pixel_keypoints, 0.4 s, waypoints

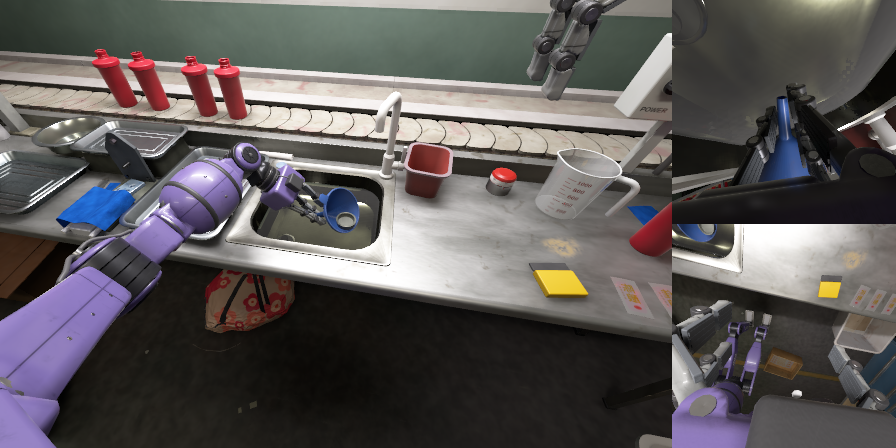R 293 -141 292, 0 69 73, 98 14 -13, 128. L -44 -24 762, 69 48 54, 22 -85 48, 19. Camera 648, 0 -69 -73

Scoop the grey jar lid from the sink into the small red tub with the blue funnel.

R875099500 L441426473480458450479468460
